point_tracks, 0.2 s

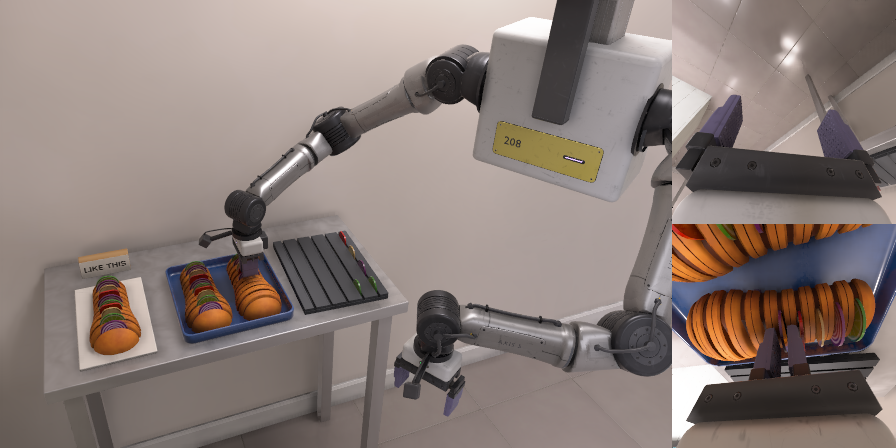R -217 111 1447, -3 86 52, -40 -48 78, 12. L 166 307 1069, -4 85 52, -78 -35 51, 94. Camera 917, 4 -85 -52
0: (245.5, 226.4, 1.385)
1: (249.7, 270.9, 1.435)
2: (246.1, 263.9, 1.460)
10: (433.2, 340.9, 1.007)
11: (399.1, 374.8, 1.099)
12: (452.6, 405.2, 1.040)

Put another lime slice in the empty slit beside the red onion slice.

0: (245.7, 219.9, 1.376)
1: (249.9, 265.0, 1.425)
2: (246.4, 258.0, 1.451)
10: (433.1, 340.8, 1.007)
11: (399.1, 374.7, 1.099)
12: (452.6, 405.2, 1.040)
